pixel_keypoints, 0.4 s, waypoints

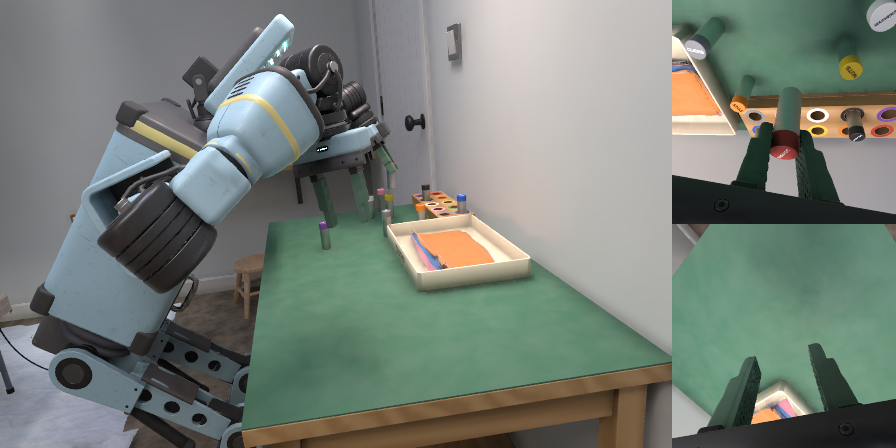R 17 -11 730, 25 94 21, -89 14 44, 45. L 146 -147 1275, 55 83 11, 26 -29 92, 22. Base. Camera 1178, -11 -96 -27

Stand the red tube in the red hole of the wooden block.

R490369500 L559347573580398583583401590 B500500500
